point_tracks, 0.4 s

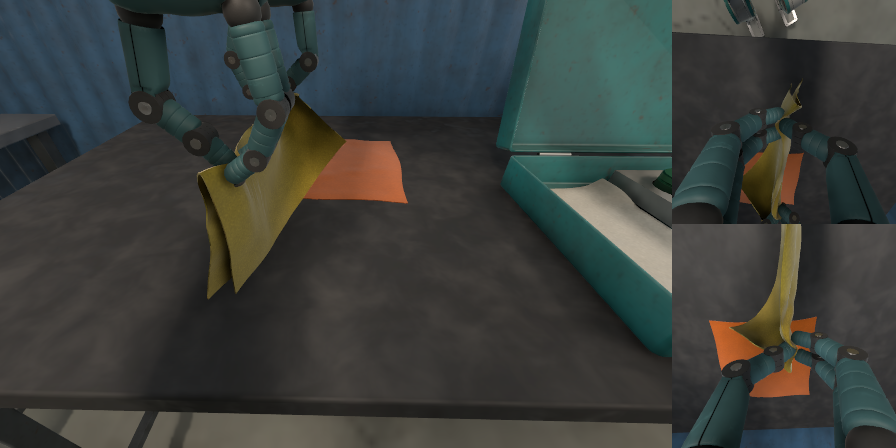R -64 -154 339, -1 80 61, -100 -2 1, 0, tips 0 4 141, 12 16 144, -12 19 145. L -78 -47 207, 0 80 61, -100 -2 2, 0, tips 0 3 140, 12 -7 144, -12 -7 144. Base. Head -26 37. Camera 235, 0 -80 -61
0: (267.7, -40.9, 0.266)
1: (289.7, 95.3, 0.339)
2: (273.1, 95.1, 0.339)
3: (0.000, 0.004, 0.141)
4: (0.012, 0.016, 0.144)
5: (-0.012, 0.019, 0.145)
10: (172.0, -76.1, 0.135)
11: (215.1, 158.4, 0.208)
12: (242.1, 158.8, 0.207)
13: (0.000, 0.003, 0.140)
14: (0.012, -0.007, 0.144)
15: (-0.012, -0.007, 0.144)
base: (0.000, 0.000, 0.000)
head: (-0.449, 0.650)

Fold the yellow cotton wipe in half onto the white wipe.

0: (268.4, -40.8, 0.267)
1: (290.2, 95.3, 0.339)
2: (273.6, 95.0, 0.339)
3: (0.000, 0.024, 0.126)
4: (0.012, -0.001, 0.137)
5: (-0.012, -0.003, 0.136)
10: (174.6, -75.4, 0.135)
11: (216.5, 158.2, 0.208)
12: (243.5, 158.6, 0.208)
13: (0.000, -0.014, 0.130)
14: (0.012, 0.011, 0.135)
15: (-0.012, 0.011, 0.135)
base: (-0.032, -0.064, -0.002)
